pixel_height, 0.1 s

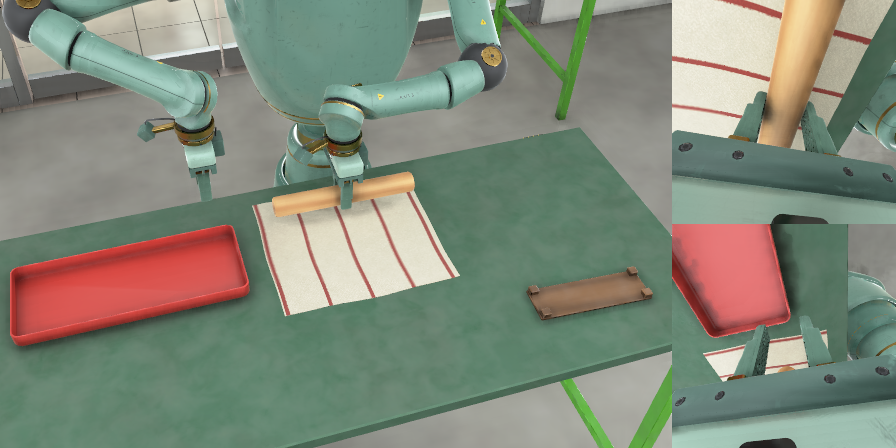R -244 962 1067, 0 100 0, -28 0 96, 36. L 14 1024 1113, 0 100 0, -27 0 96, 40. Base. Camera 1104, 0 70 71, 100 0 0

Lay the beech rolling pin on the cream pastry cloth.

R203186142500500500500 L342193080500500500461 B500500501
